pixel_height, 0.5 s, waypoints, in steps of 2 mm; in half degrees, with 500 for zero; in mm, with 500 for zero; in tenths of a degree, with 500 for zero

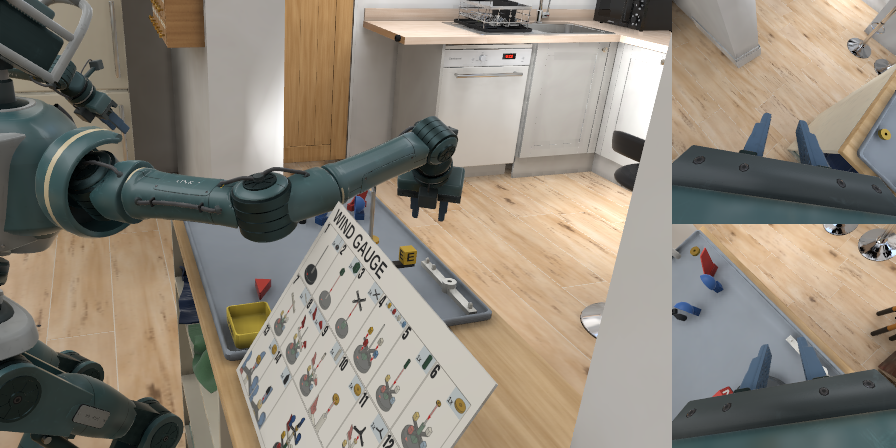R 194 483 1134, 12 83 54, 97 1 -23, 37. L -524 483 1603, 40 74 54, 80 0 -60, 36. Base. Camera 1450, 2 41 91, 100 -4 0

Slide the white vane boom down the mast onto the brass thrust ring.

R451256453493483500500 L117125484 B500500500
